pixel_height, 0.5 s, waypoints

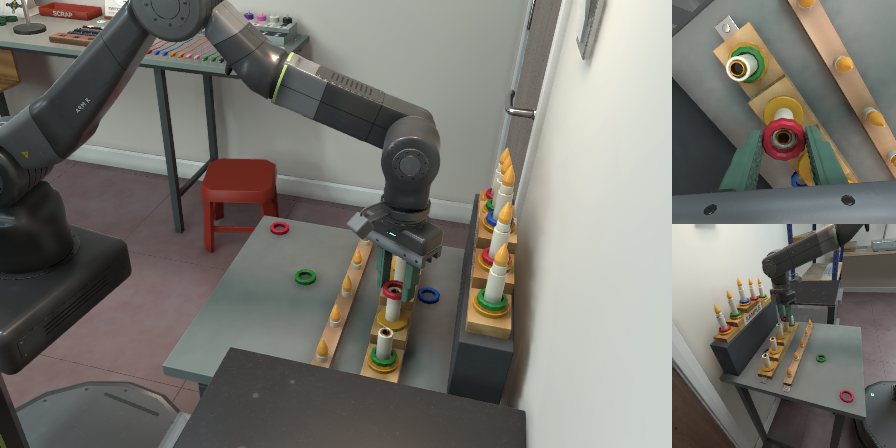R 111 567 707, 0 100 0, -72 0 70, 38. Base. Camera 680, 2 54 84, 100 -4 0

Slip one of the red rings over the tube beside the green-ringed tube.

R392309063500500500496 B500500500
